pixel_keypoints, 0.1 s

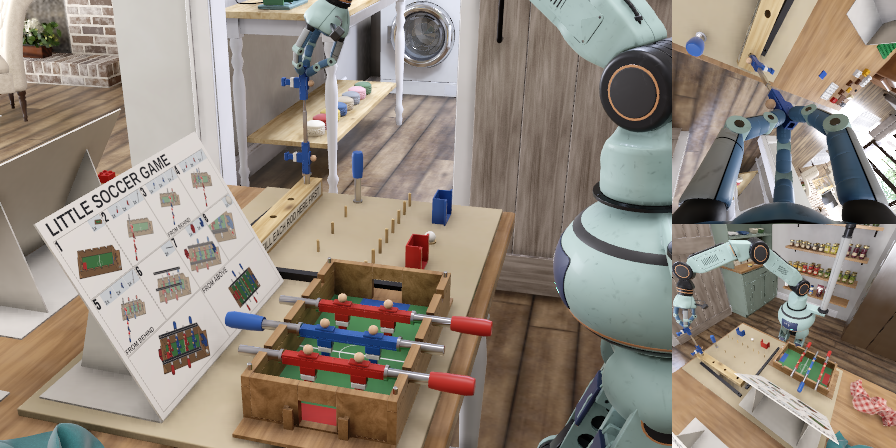R -60 -322 1687, -40 80 45, -87 -48 9, 8, tips 0 -7 145, 13 8 146, -12 6 146. Base. Camera 661, -2 -92 -39

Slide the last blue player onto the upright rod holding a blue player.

R493198503475281503467274503t500504498i487497494m513496494 B500500500
